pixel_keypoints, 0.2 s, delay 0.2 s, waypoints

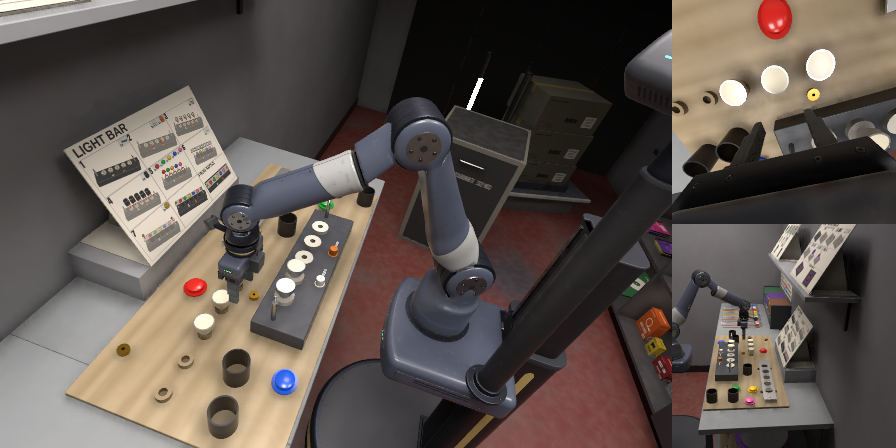R -210 139 840, -16 75 64, 28 -59 76, 59. Base. Camera 795, 17 -76 -63

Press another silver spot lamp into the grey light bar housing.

R368570463361648464380606467 B500500501
